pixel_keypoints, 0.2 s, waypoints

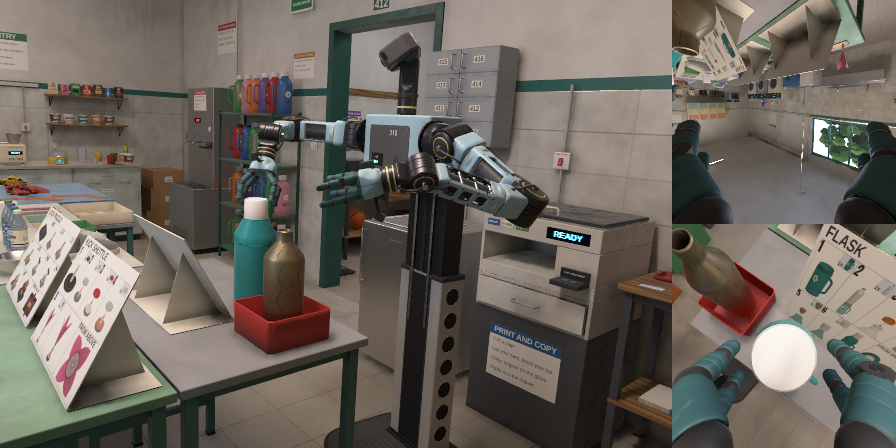R -244 -77 1629, -16 96 -23, -96 -9 26, 90, tips 19 -53 131, 19 53 131, -19 52 131, -19 -53 132. L -28 -73 1176, -97 17 14, -11 19 -98, 112, tips 18 86 119, 19 -87 118, -19 -87 119, -19 87 119. Base. Camera 590, 5 -98 -19

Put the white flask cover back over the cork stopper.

R428390512438445512404440513t500499500i500501500m500501500r500499500 L539436500t500500500m500500500r500500500 B500500500
